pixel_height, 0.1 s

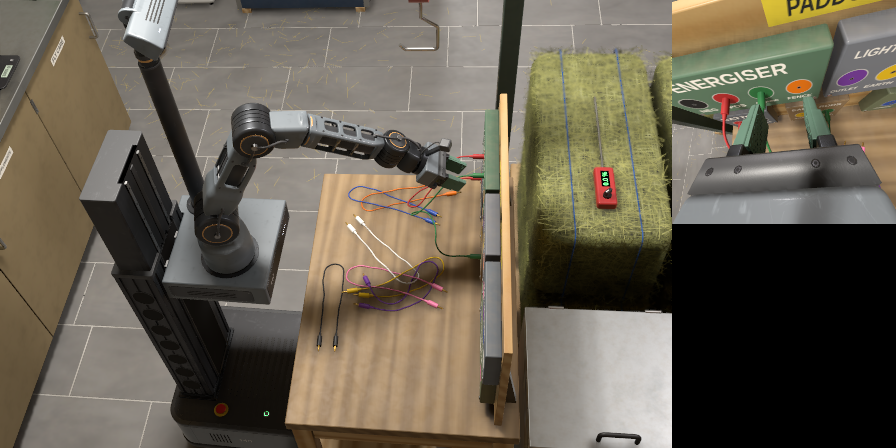R 148 1518 1284, 86 50 -10, -11 0 -99, 46. Base. Camera 1812, -8 79 60, 99 10 0

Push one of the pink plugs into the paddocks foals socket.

R449188302500507498500 B500500500
